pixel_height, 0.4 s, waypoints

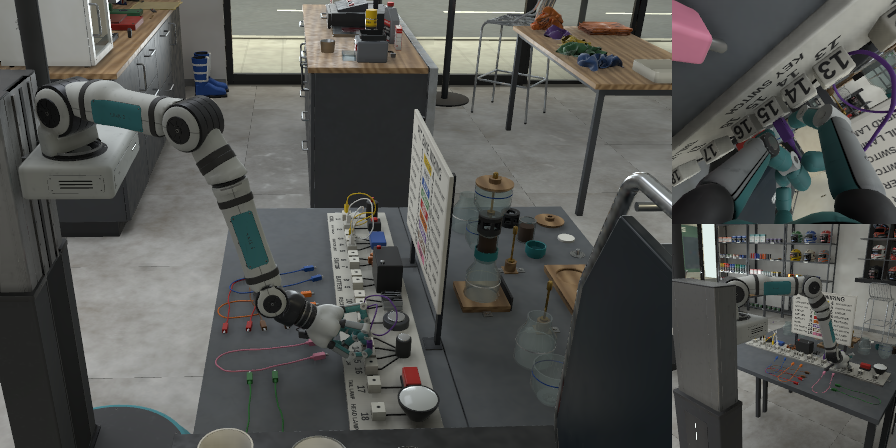R 89 967 1367, 86 51 6, 51 -86 1, 38, tips 0 28 99, 19 -4 144, 16 21 108, -16 21 108, -19 -5 145. Base. Camera 1022, 1 44 90, 100 -2 0

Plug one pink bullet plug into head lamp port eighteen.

R365343057500501500500t500500500i500499502m500500500r500500500l500499502 B500500500
